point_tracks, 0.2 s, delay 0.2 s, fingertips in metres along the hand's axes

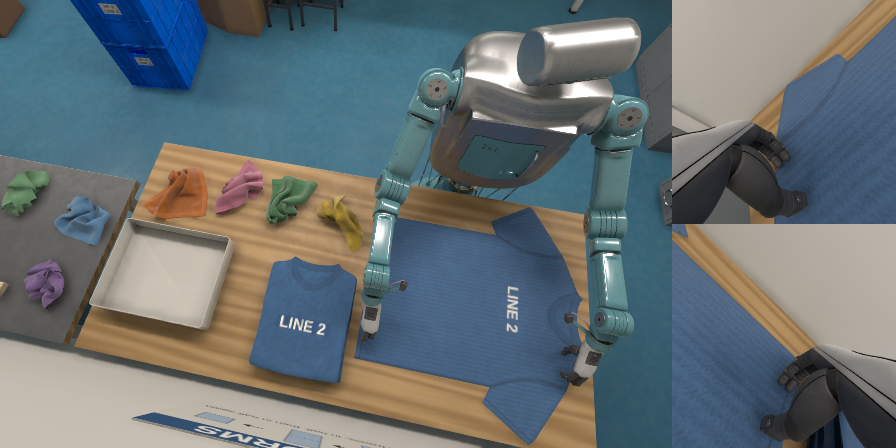R 108 316 1149, 1 37 93, -20 91 -36, 45, tips 15 17 125, 21 76 125, 4 76 125. L 698 425 1100, 1 37 93, 20 -91 36, 44, tips 15 -17 125, 21 -76 125, 4 -77 125. Base. Camera 1982, -1 -37 -93
0: (372.3, 317.7, 1.037)
1: (370.7, 312.2, 1.160)
2: (367.3, 332.7, 1.137)
3 thumb: (0.015, 0.017, 0.125)
4 index: (0.021, 0.076, 0.125)
5 middle: (0.004, 0.076, 0.125)
10: (589.8, 361.9, 0.988)
11: (564.1, 351.5, 1.112)
12: (564.8, 373.7, 1.088)
13 thumb: (0.015, -0.017, 0.125)
14 index: (0.021, -0.076, 0.125)
15 middle: (0.004, -0.077, 0.125)
base: (0.000, 0.000, 0.000)

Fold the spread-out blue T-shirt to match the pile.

0: (372.1, 317.8, 1.040)
1: (370.5, 312.2, 1.163)
2: (367.2, 332.9, 1.140)
4 index: (0.021, 0.077, 0.125)
5 middle: (0.004, 0.077, 0.125)
10: (588.8, 361.9, 0.993)
11: (563.2, 351.4, 1.116)
12: (563.9, 373.9, 1.092)
13 thumb: (0.016, -0.017, 0.124)
14 index: (0.021, -0.077, 0.125)
15 middle: (0.004, -0.076, 0.125)
